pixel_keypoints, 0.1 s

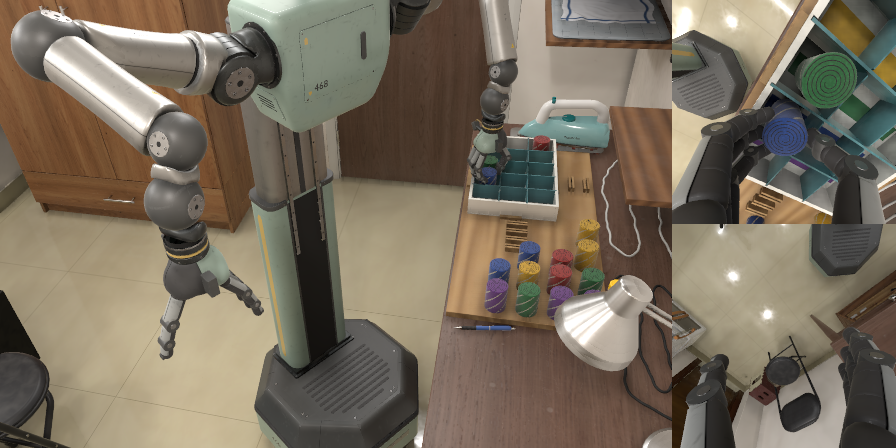R -195 153 953, 7 78 62, 76 -44 47, 126, tips 0 -75 145, 23 74 147, 0 74 147, -23 74 147. L 446 -150 1814, 7 78 62, 96 -23 17, 44, tips 0 33 145, 23 -20 146, 0 -29 146, -23 -19 147. Base. Camera 1880, -7 -79 -61

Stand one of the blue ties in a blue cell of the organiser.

R356560501330684500412611500 L653370501658421500642426501t500488497i500505498m500507498r500506498 B500500500
